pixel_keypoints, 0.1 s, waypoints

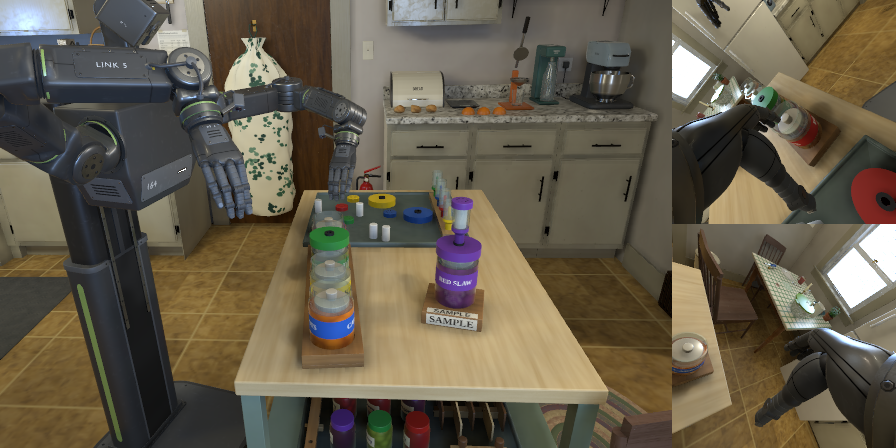R -161 -38 763, 3 92 40, 55 32 -77, 81, tips 13 -10 103, 18 89 104, 3 90 105, -11 90 102, -24 88 86. L 7 -87 1279, 3 92 39, 24 -39 89, 81, tips 13 18 99, 18 -97 100, 4 -98 101, -11 -98 98, -24 -95 80. Base. Camera 1447, -2 -92 -39

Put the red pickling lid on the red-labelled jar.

R387347500383449499409476500 L495387554495442551497460553t500500500i500500500m500500500r500500500l500500500 B500500500
